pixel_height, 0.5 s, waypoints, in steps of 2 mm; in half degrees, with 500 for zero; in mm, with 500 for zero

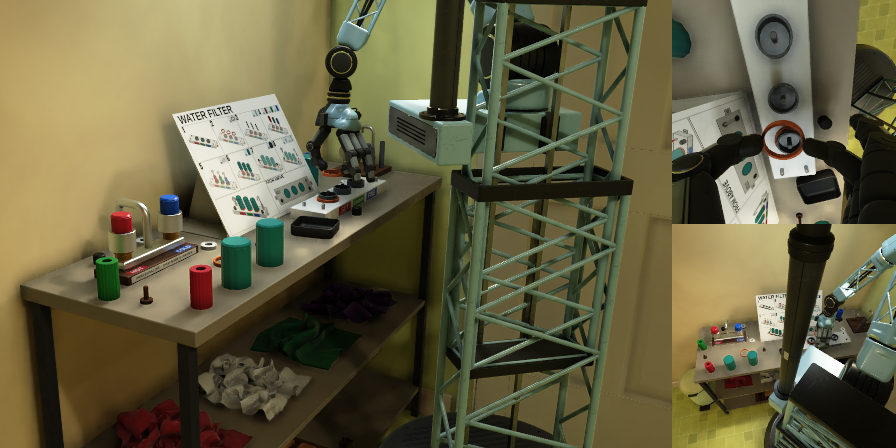R 8 452 1877, -3 100 -7, 79 -2 -61, 47, tips 0 -37 160, 30 94 176, 0 33 161, -30 94 177. Camera 1400, 1 30 95, 100 -3 0

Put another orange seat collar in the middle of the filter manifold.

R341176462500495500486t500506498i500500500m500490497r500500500
